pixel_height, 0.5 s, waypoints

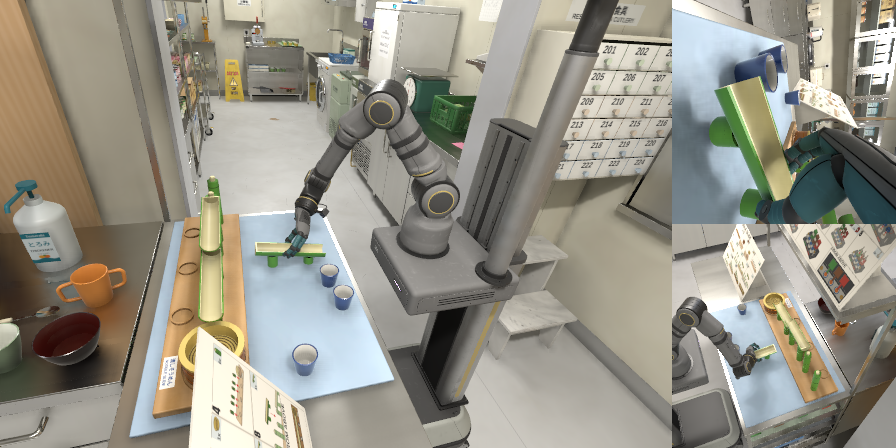R -96 581 768, -57 78 -25, 24 -14 -96, 40, tips 13 14 104, 18 64 105, 3 68 105. Base. Camera 651, 3 54 84, 100 -6 0

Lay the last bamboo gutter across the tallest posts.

R269217150500543500485t500512499i499493499m500495500 B500500500
